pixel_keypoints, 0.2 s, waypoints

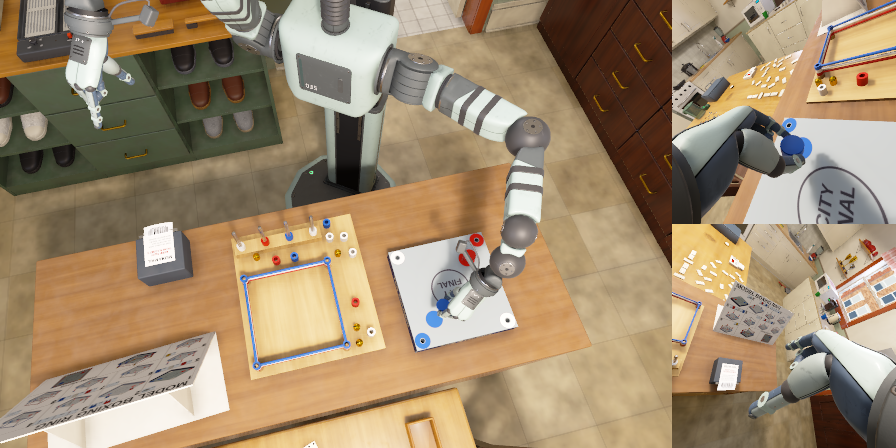R -382 -210 755, 1 40 92, -38 85 -37, 61, tips 13 -11 103, 13 89 104, 5 36 63, -8 34 55. L 257 194 1045, -23 26 94, 49 -80 34, 16, tips 13 -19 104, 13 -58 105, 5 -38 53, -8 -36 47. Base. Camera 1137, -1 -40 -92

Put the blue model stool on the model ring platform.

R240236500292289501264345499t500500500i500500500m500501501r500500500 L639621507608615501604626506t501489498i501510498m500500500r500500500 B500500500
